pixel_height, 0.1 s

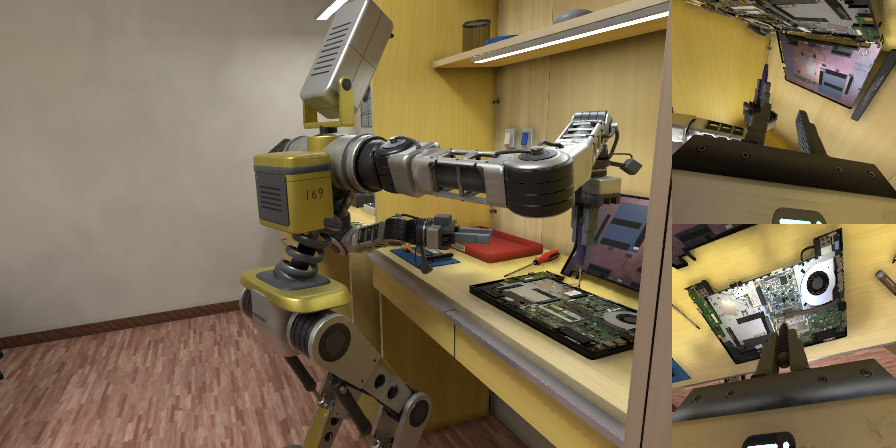R 469 238 824, 0 100 0, 25 0 -97, 13. L 323 259 952, 90 0 -43, 43 0 90, 36. Base. Camera 399, -1 22 98, 100 5 0

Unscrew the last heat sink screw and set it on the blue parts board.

R558230165500532500487 L485235140
